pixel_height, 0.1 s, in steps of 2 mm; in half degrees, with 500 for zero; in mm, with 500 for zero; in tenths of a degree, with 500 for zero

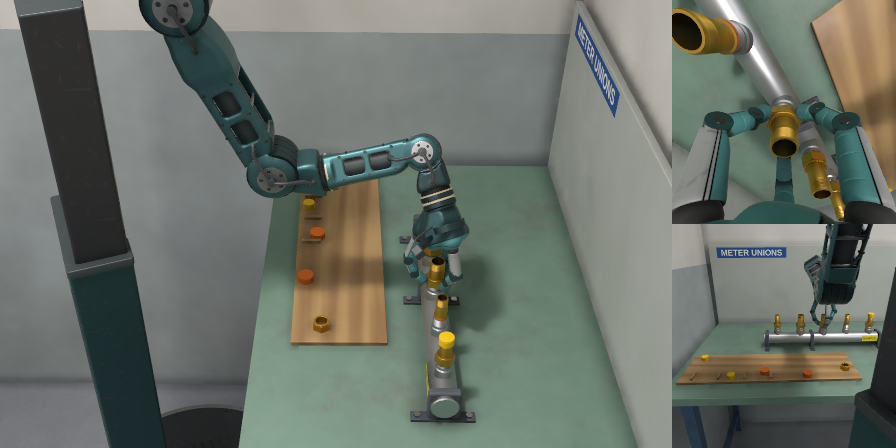R 185 1032 1225, 0 100 1, -48 -1 88, 33, tips 0 -25 152, 21 12 152, -22 12 152. Base. Camera 1960, 0 60 80, 100 0 0

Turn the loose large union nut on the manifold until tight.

R436276464499552500485t500508497i491494496m509495496 B500500500
